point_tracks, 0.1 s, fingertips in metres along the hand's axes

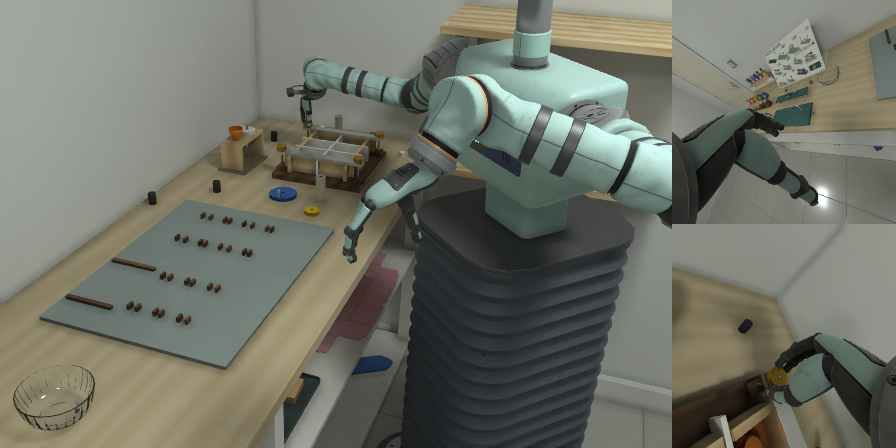R -84 -298 2093, -2 88 48, -20 -47 86, 27, tips 12 21 104, 20 59 105, 4 62 106. L 62 25 931, -2 88 48, 91 -19 38, 81, tips 13 10 103, 18 -89 104, 3 -90 105. Base. Camera 828, 2 -88 -48
0: (306.3, 80.6, 2.036)
1: (307.7, 123.5, 2.073)
2: (305.0, 117.9, 2.113)
3 thumb: (0.012, 0.021, 0.104)
4 index: (0.020, 0.059, 0.105)
5 middle: (0.004, 0.062, 0.106)
10: (388.0, 157.1, 0.874)
11: (416.5, 234.9, 0.950)
12: (348.2, 250.3, 0.912)
13 thumb: (0.013, 0.010, 0.103)
14 index: (0.018, -0.089, 0.104)
15 middle: (0.003, -0.090, 0.105)
base: (0.000, 0.000, 0.000)

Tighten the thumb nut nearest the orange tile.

0: (305.8, 80.9, 2.035)
1: (307.5, 123.9, 2.072)
2: (304.5, 118.1, 2.114)
3 thumb: (0.012, 0.019, 0.104)
4 index: (0.019, 0.058, 0.105)
5 middle: (0.004, 0.061, 0.105)
10: (386.8, 157.5, 0.874)
11: (415.6, 235.3, 0.951)
12: (347.2, 250.7, 0.912)
